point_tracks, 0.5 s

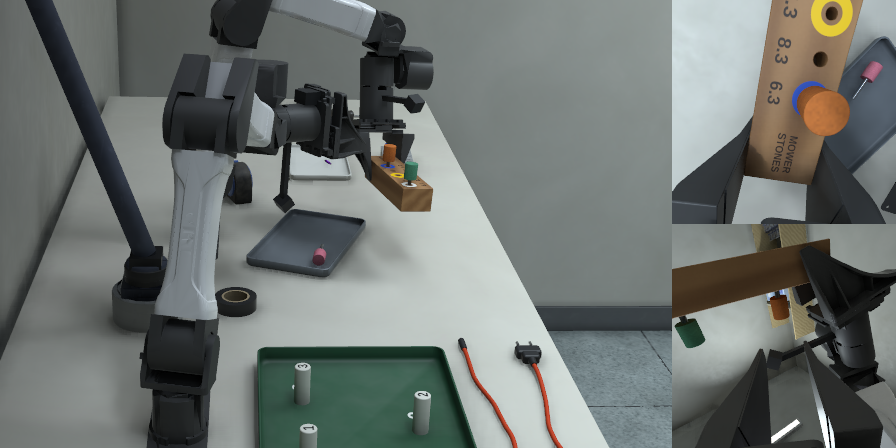R 27 -123 1765, 78 -11 61, -61 -28 74, 36. L 81 -84 1864, -1 100 8, -95 1 -30, 50. Camera 744, 4 -93 -38
0: (290.5, 150.5, 1.692)
1: (363.2, 148.9, 1.744)
2: (341.1, 140.8, 1.785)
10: (384.5, 100.0, 1.855)
11: (363.8, 172.5, 1.853)
12: (403.2, 172.4, 1.875)

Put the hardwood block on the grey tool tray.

0: (282.6, 150.4, 1.683)
1: (356.0, 148.8, 1.736)
2: (334.0, 140.8, 1.777)
10: (384.6, 100.0, 1.855)
11: (366.8, 172.5, 1.855)
12: (400.4, 172.5, 1.873)
